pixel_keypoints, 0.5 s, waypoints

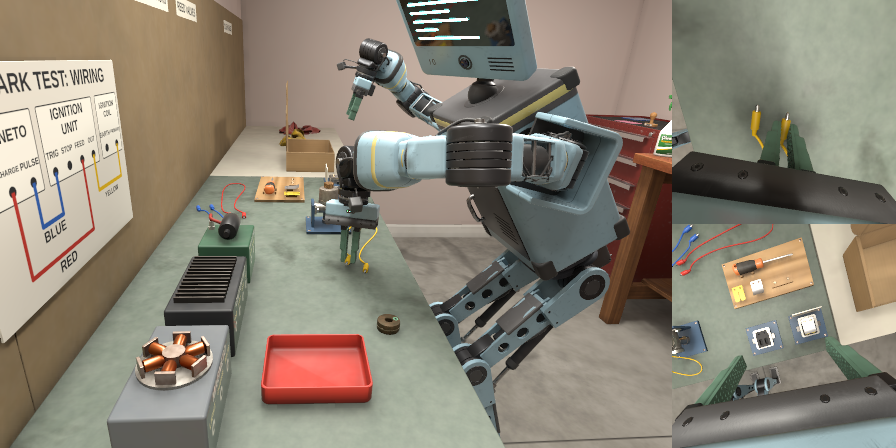R 51 -372 1472, -34 88 33, -3 -36 93, 110. L 28 72 968, -8 97 22, -97 -12 20, 10. Base. Camera 436, 4 -93 -35

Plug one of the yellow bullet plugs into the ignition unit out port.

R527282500 L507435432496518440503521434
